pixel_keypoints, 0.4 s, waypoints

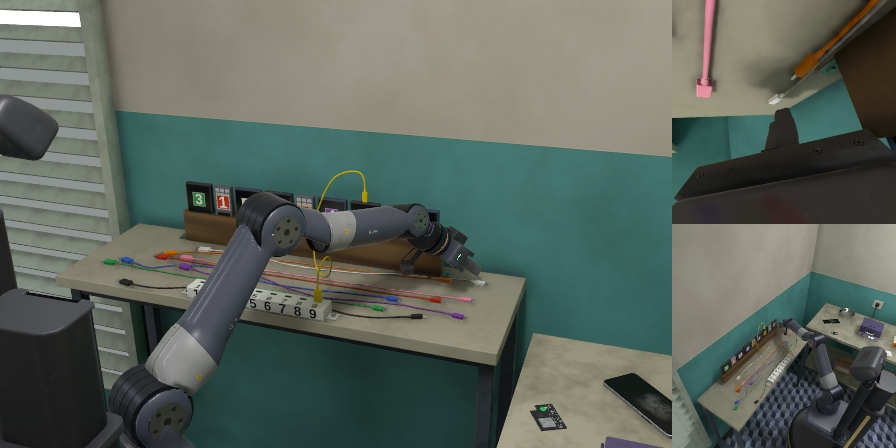R 300 97 1713, 70 46 55, -44 -33 84, 0. Base. Camera 1639, -2 -92 -38

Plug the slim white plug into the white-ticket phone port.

R608534507645573507639567507 B500500500
